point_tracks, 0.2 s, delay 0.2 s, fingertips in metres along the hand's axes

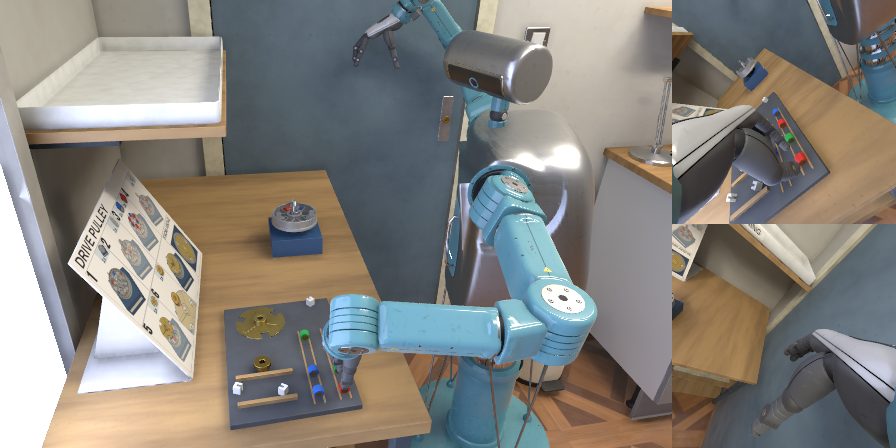R 117 -464 1488, -2 88 48, -98 -12 18, 96, tips 15 -12 123, 21 106 124, 4 106 125. L 12 253 869, -3 87 48, 21 48 -85, 11, tips 15 -28 124, 15 -65 125, 6 -43 74. Base. Camera 694, 2 -88 -48
0: (378.1, 18.1, 1.430)
1: (395.5, 63.8, 1.478)
2: (355.7, 61.1, 1.498)
3 thumb: (0.015, -0.012, 0.123)
4 index: (0.021, 0.106, 0.124)
5 middle: (0.004, 0.106, 0.125)
10: (344.4, 316.8, 0.811)
11: (343.9, 379.5, 0.856)
12: (339.9, 366.2, 0.882)
13 thumb: (0.015, -0.028, 0.124)
14 index: (0.015, -0.065, 0.125)
15 middle: (0.006, -0.043, 0.074)
base: (0.000, 0.000, 0.000)

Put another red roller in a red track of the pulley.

10: (346.1, 326.2, 0.821)
11: (345.1, 386.6, 0.868)
12: (341.6, 375.3, 0.890)
13 thumb: (0.015, -0.032, 0.124)
14 index: (0.015, -0.060, 0.125)
